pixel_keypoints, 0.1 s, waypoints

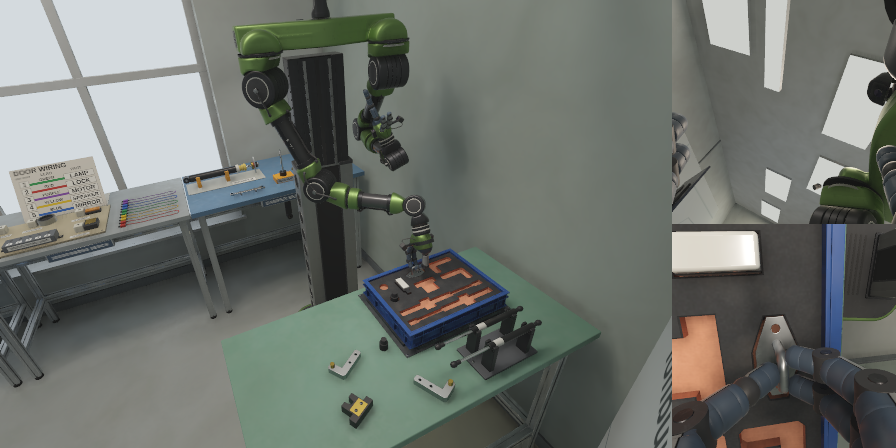R 291 153 1322, -5 79 61, -46 -56 69, 3, tips 0 -11 145, 12 9 146, -12 9 147. L 136 -405 1231, -29 -47 -83, -41 -73 55, 126, tips 0 75 145, 12 -74 147, -12 -74 147. Base. Camera 930, -7 -86 -51

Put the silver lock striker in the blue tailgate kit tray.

R584523501581566498575557503t500496500i500505500m500504500 L545358500529305500549340500 B500500500
